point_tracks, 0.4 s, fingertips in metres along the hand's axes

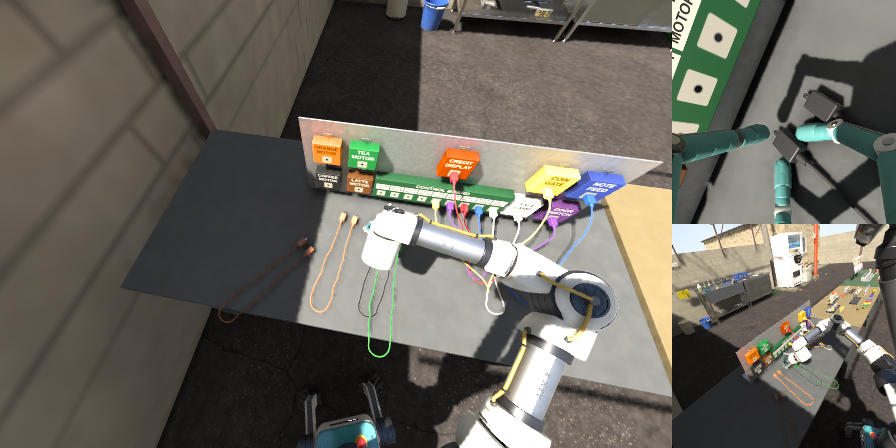R 168 -18 837, 22 -27 94, -21 93 31, 28, tips 0 -22 199, 18 9 199, -18 9 199. Base. Camera 751, 0 -46 -89
0: (382.7, 227.9, 0.725)
1: (385.9, 211.3, 0.830)
2: (382.0, 224.3, 0.845)
3 thumb: (0.000, -0.022, 0.199)
4 index: (0.018, 0.009, 0.199)
5 middle: (-0.018, 0.009, 0.199)
base: (0.000, 0.000, 0.000)

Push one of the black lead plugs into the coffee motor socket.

0: (382.7, 227.8, 0.727)
1: (385.8, 211.7, 0.832)
2: (382.2, 223.8, 0.846)
3 thumb: (0.000, -0.017, 0.199)
4 index: (0.014, 0.008, 0.199)
5 middle: (-0.014, 0.008, 0.199)
